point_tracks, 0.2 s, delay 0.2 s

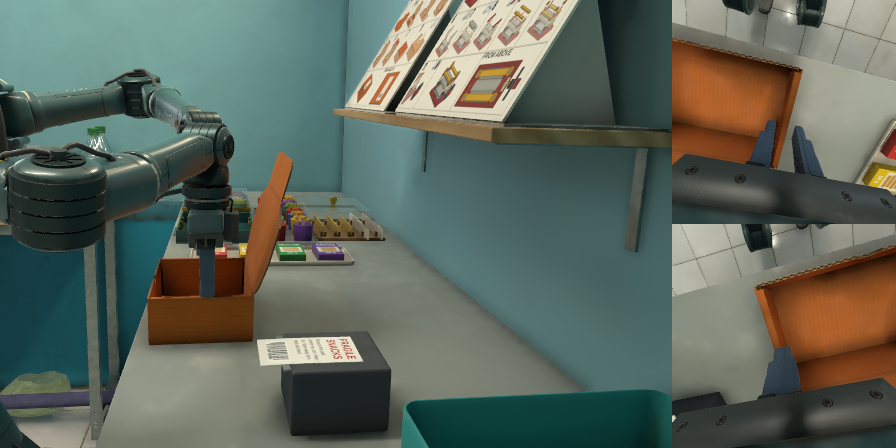R -189 94 941, -3 98 19, -16 -20 97, 0. L -239 41 1148, -3 98 19, -18 -19 97, 23. Base. Camera 361, 4 -98 -19
0: (206.0, 206.2, 0.918)
1: (206.2, 288.7, 0.931)
2: (206.6, 284.8, 0.950)
10: (201.4, 179.2, 1.125)
11: (202.0, 243.1, 1.168)
12: (201.5, 248.5, 1.127)
base: (0.000, 0.000, 0.000)

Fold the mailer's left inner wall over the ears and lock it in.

0: (206.5, 213.6, 0.919)
1: (205.6, 296.1, 0.931)
2: (206.1, 292.0, 0.951)
10: (202.3, 177.8, 1.123)
11: (202.6, 241.9, 1.167)
12: (202.0, 247.3, 1.125)
